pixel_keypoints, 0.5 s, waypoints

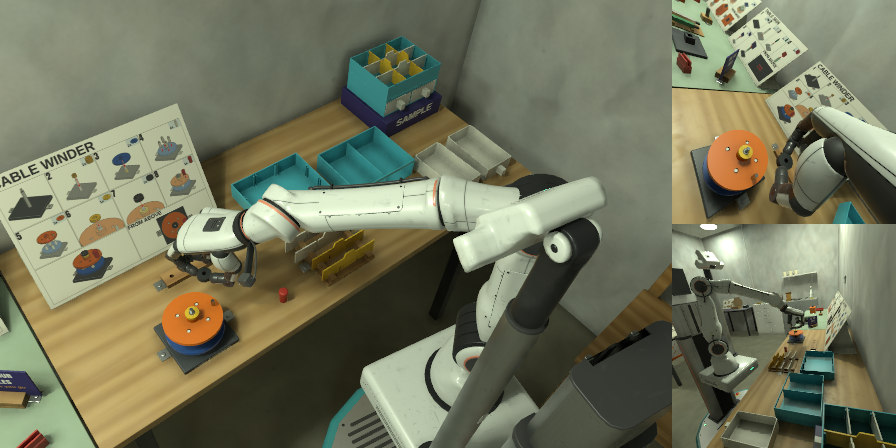R -266 106 1203, -16 59 79, -95 -32 5, 11, tips 24 43 154, 25 87 156, 9 64 89, -14 61 80, -31 59 72. Base. Camera 1913, 7 -64 -77

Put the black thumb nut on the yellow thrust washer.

R347565469359618470350617469t501505498i501495498m500500500r500500500l501499500 B500500500
